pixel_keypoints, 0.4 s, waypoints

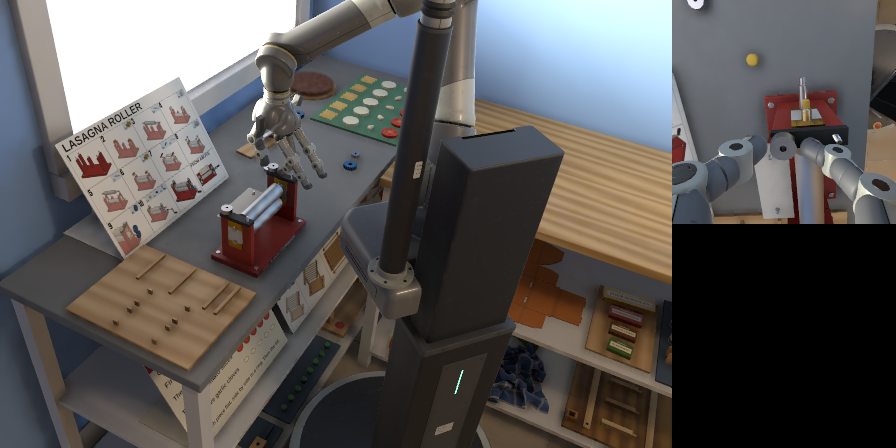R -153 -150 1539, -10 77 63, 82 42 -39, 31, tips 0 -28 176, 30 124 157, 0 26 178, -30 125 157. Base. Camera 1870, 8 -78 -62

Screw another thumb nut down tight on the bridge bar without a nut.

R439344500433405497441412502t500505500i500500500m500494500r500500500 B500500500
